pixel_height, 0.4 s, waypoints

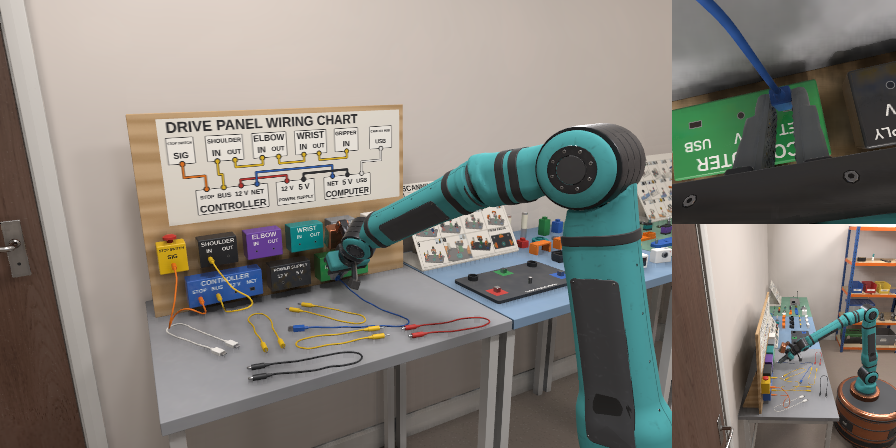R -15 454 1217, -30 67 68, -91 0 -41, 14. Camera 517, -1 24 97, 100 4 0

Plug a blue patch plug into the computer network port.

R335274060500501500486
